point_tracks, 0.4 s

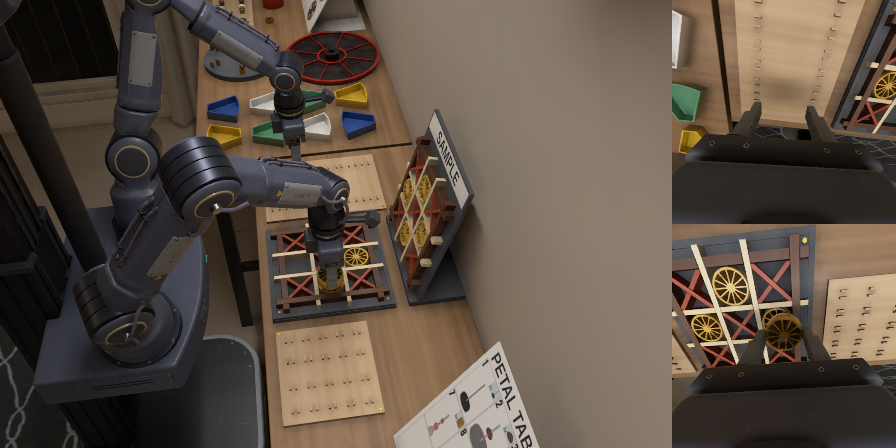R -12 96 1298, 4 70 71, 14 70 -70, 53. L -98 -166 1509, 3 70 72, 18 70 -69, 64. Base. Camera 1073, -3 -70 -72
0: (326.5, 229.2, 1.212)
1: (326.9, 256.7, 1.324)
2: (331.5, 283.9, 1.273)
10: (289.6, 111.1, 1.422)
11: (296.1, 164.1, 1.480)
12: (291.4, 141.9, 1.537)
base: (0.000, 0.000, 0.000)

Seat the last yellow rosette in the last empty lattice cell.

0: (293.9, 208.7, 1.260)
1: (297.0, 238.5, 1.368)
2: (299.8, 260.6, 1.324)
